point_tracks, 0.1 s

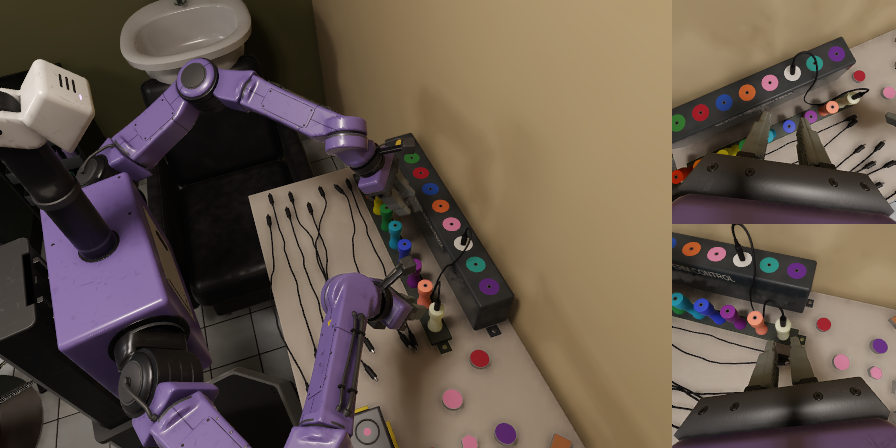R 149 162 955, 62 20 76, 61 48 -63, 20. L 144 -49 1040, 60 54 59, -27 83 -49, 38. Base. Camera 1006, -10 -63 -77
0: (377.9, 301.4, 0.864)
1: (404.8, 300.6, 0.968)
2: (419.6, 312.7, 0.942)
10: (371.7, 165.1, 0.969)
11: (400.7, 211.2, 1.025)
12: (406.2, 189.0, 1.054)
base: (0.000, 0.000, 0.000)

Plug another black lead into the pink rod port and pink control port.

0: (372.6, 291.7, 0.856)
1: (393.7, 304.2, 0.960)
2: (411.0, 311.5, 0.935)
10: (358.5, 152.4, 0.980)
11: (375.7, 199.5, 1.054)
12: (385.6, 177.9, 1.077)
